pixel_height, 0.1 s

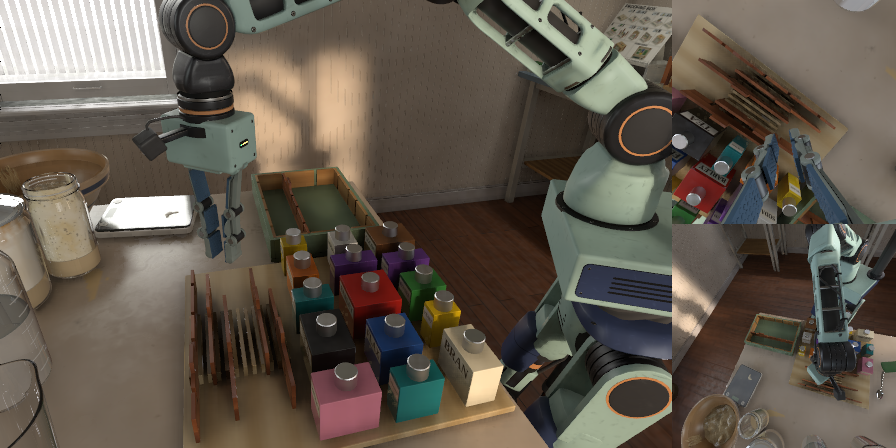R -149 340 542, 0 100 0, -92 0 39, 19. Base. Camera 480, 1 49 87, 100 -2 0

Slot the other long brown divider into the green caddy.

R207268137500459500500
